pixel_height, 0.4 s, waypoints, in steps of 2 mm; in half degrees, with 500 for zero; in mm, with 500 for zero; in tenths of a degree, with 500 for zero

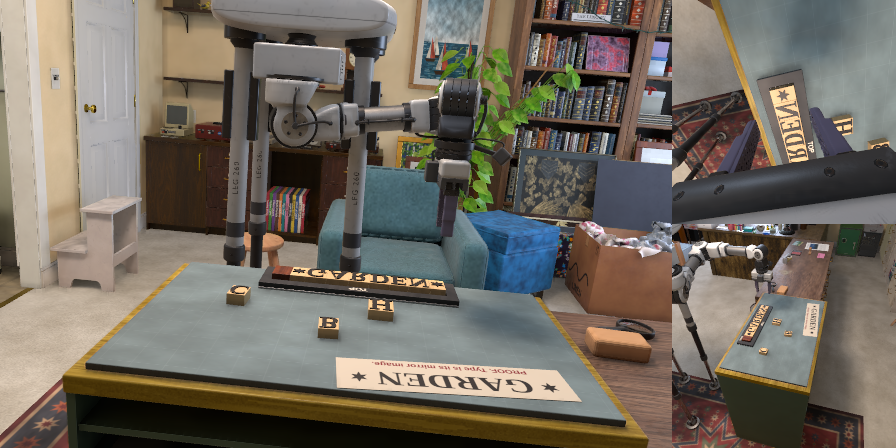R 214 232 959, 1 100 -1, -7 -1 -100, 61. Base. Camera 1137, 2 25 97, 100 -8 0

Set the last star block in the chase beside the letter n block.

done
